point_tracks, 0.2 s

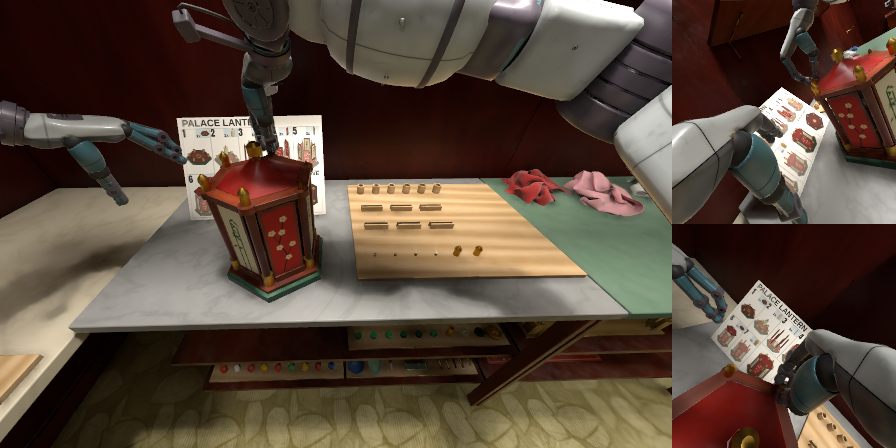R -145 -175 484, 1 78 63, -37 -58 73, 5, tips 21 45 153, 34 71 155, 8 70 154. L -408 -105 492, 24 57 79, -65 70 -31, 119, tips 22 14 152, 30 -130 154, 6 -130 154. Base. Head -1 39. Camera 433, 0 -78 -63
0: (254.7, 76.0, 0.409)
1: (268.8, 143.9, 0.475)
2: (267.2, 140.3, 0.493)
3: (0.021, 0.045, 0.153)
4: (0.034, 0.071, 0.155)
5: (0.008, 0.070, 0.154)
10: (88.8, 125.7, 0.397)
11: (119.2, 196.3, 0.471)
12: (176.4, 156.2, 0.513)
13: (0.022, 0.014, 0.152)
14: (0.030, -0.130, 0.154)
15: (0.006, -0.130, 0.154)
base: (0.000, 0.000, 0.000)
head: (-0.024, 0.676)

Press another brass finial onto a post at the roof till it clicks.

0: (254.9, 78.0, 0.410)
1: (268.8, 145.2, 0.478)
2: (267.5, 142.2, 0.492)
3: (0.022, 0.051, 0.151)
4: (0.033, 0.068, 0.154)
5: (0.008, 0.067, 0.153)
10: (88.9, 125.6, 0.397)
11: (119.1, 196.3, 0.470)
12: (176.5, 156.3, 0.513)
